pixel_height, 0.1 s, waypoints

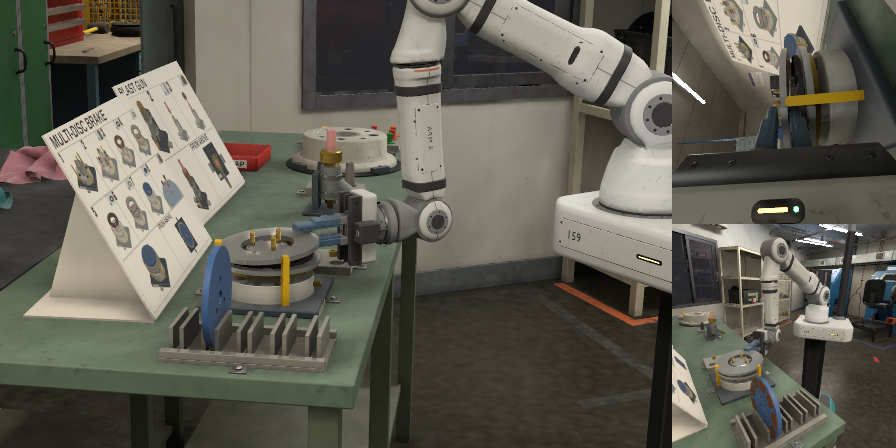R -45 455 1659, -89 2 -46, 1 100 1, 13. Base. Camera 545, 0 25 97, 100 -2 0

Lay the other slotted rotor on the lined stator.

R313234088500501501499 B500500501
